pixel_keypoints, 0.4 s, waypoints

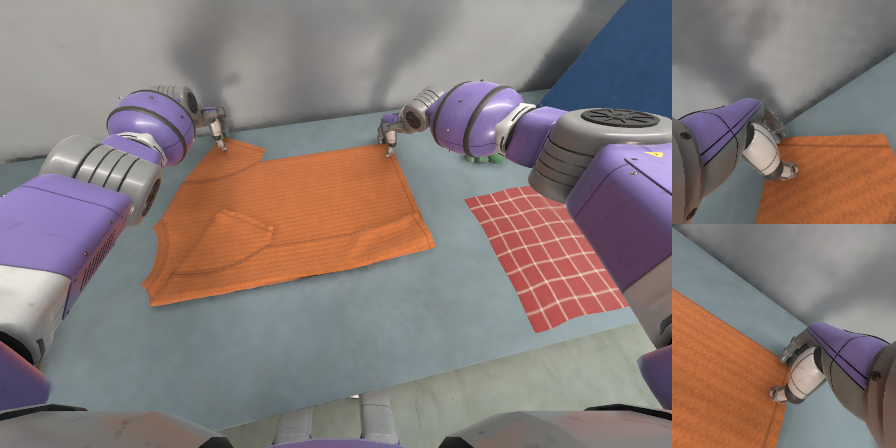R 153 -239 694, 0 47 88, -21 -86 46, 42, tips 15 19 124, 21 76 126, 4 75 125, -12 76 122. L -352 -263 706, 1 47 88, 20 86 -46, 42, tips 15 -19 124, 21 -75 125, 4 -75 125, -12 -75 122. Base. Head 0 62. Camera 1323, 0 -47 -88

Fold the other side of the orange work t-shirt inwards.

R557334507551397503545373509t500500500 L369324508388389504388365509t500500500i500500500 B500500500 E500500
